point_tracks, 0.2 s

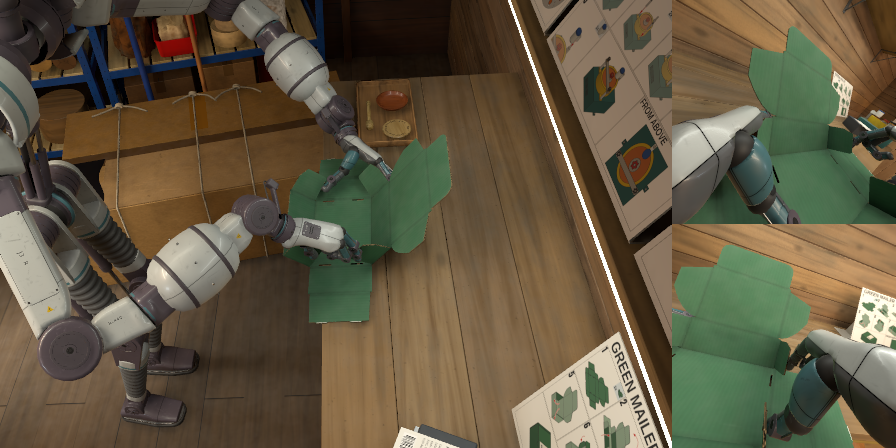R -3 73 1602, 25 48 84, 95 5 -31, 58, tips 21 4 153, 22 112 155, 9 55 93. L 61 -75 1781, -20 96 -21, -97 -15 21, 119, tips 22 32 141, 30 -148 142, 6 -148 143. Base. Camera 1278, -5 -68 -73
0: (320.2, 230.3, 1.501)
1: (318.0, 253.1, 1.614)
2: (349.7, 255.3, 1.590)
3: (0.021, 0.004, 0.153)
4: (0.022, 0.112, 0.155)
5: (0.009, 0.055, 0.093)
10: (367.1, 151.2, 1.807)
11: (332.8, 190.3, 1.796)
12: (384.6, 198.0, 1.767)
13: (0.022, 0.032, 0.141)
14: (0.030, -0.148, 0.142)
15: (0.006, -0.148, 0.143)
base: (0.000, 0.000, 0.000)

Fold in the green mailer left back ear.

0: (320.0, 231.0, 1.497)
1: (318.1, 253.9, 1.610)
2: (349.2, 256.0, 1.587)
3: (0.022, 0.007, 0.153)
4: (0.022, 0.110, 0.155)
10: (367.0, 151.2, 1.807)
11: (332.7, 190.4, 1.796)
12: (384.5, 198.0, 1.767)
13: (0.022, 0.031, 0.141)
